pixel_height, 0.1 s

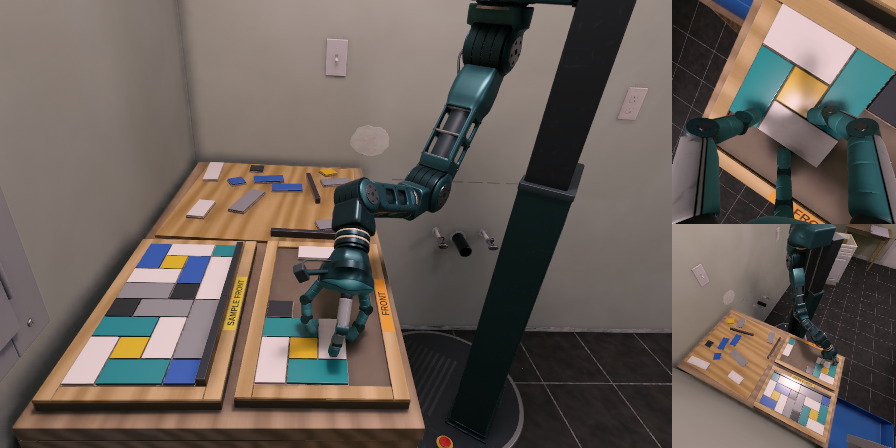R 23 514 526, -15 95 -28, -7 27 96, 62, tips 0 -39 152, 34 20 152, -34 20 152. Base. Camera 565, 3 49 87, 100 -6 0

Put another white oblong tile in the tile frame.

R334328067500500500499t500500500i500500500m500500500 B500500500
